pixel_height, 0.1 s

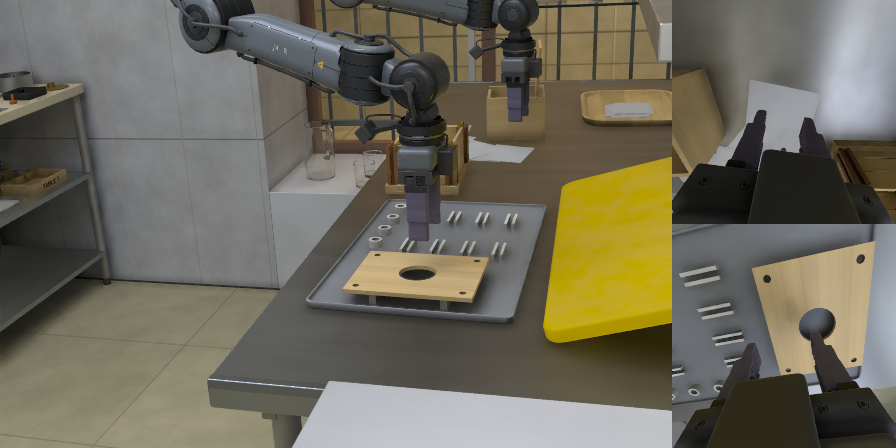R 99 437 1179, 0 100 0, -32 0 -95, 62. L 357 431 1799, 0 100 0, -43 0 -90, 42. Base. Camera 523, -2 34 94, 100 7 0

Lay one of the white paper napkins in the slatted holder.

R424222087 L517125064500501501500 B500500500
